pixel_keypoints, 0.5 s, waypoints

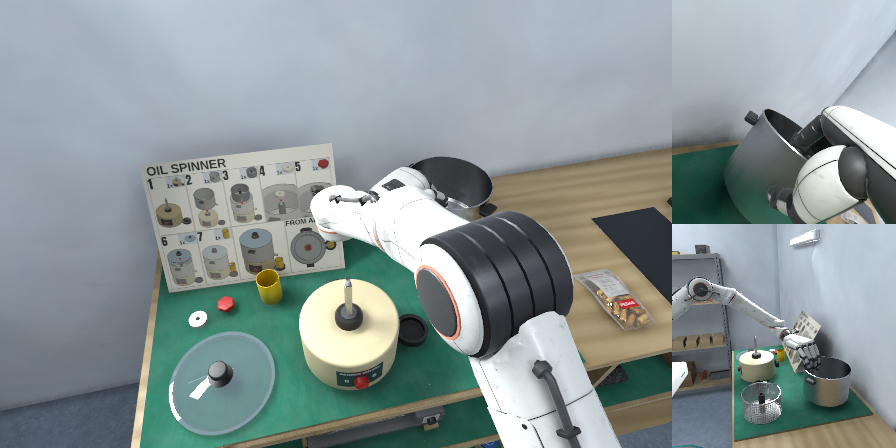R 179 -33 955, 40 38 83, 65 -76 4, 3, tips 22 52 176, 30 81 176, 5 71 177, -17 75 172, -39 104 155. Base. Camera 789, -4 -70 -71

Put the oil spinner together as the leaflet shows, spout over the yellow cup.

R557374372567431385569421389t501519493i500495499m500496498r500497499l500500500 B500500500
